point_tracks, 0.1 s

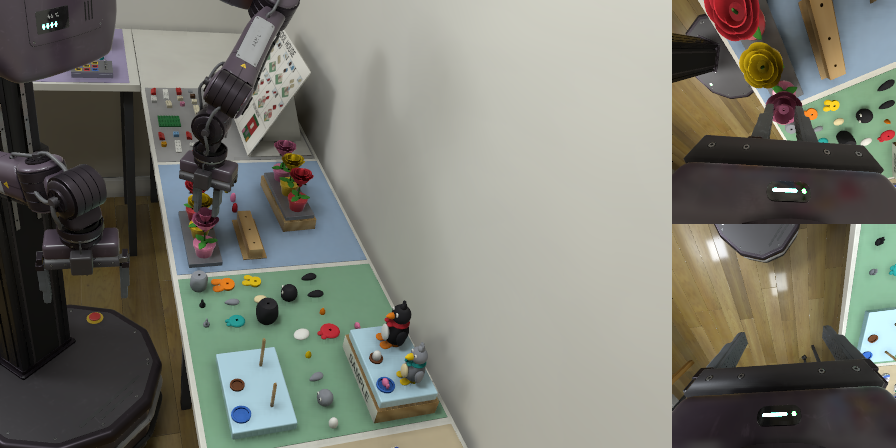R -423 115 1089, -16 79 59, 95 -3 30, 110. L -279 -34 1387, -17 79 59, 96 26 -8, 29. Base. Camera 975, 16 -79 -59
0: (80.4, 235.7, 1.018)
1: (43.7, 293.2, 1.070)
2: (125.8, 288.5, 1.109)
10: (208.6, 160.1, 1.316)
11: (216.5, 210.1, 1.385)
12: (194.8, 204.2, 1.389)
base: (0.000, 0.000, 0.000)

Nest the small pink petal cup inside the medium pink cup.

0: (80.5, 235.5, 1.018)
1: (43.7, 293.0, 1.070)
2: (125.8, 288.3, 1.109)
10: (208.7, 161.1, 1.318)
11: (216.4, 210.9, 1.387)
12: (195.3, 205.1, 1.391)
